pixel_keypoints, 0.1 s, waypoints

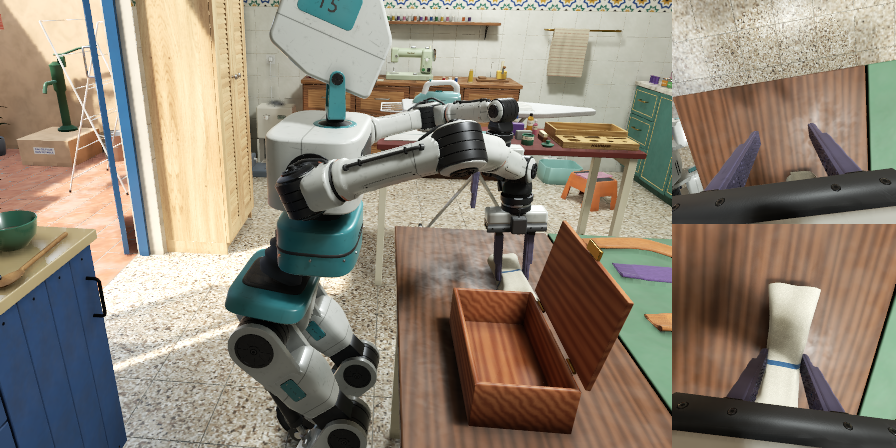R 416 119 1221, 7 92 38, 99 -2 -13, 50. L 426 -56 1432, -2 92 39, 99 6 -9, 77. Base. Camera 620, 1 -92 -39

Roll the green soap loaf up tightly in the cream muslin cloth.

R657506506662577501688563495 L657407500669470500634467500 B500500500
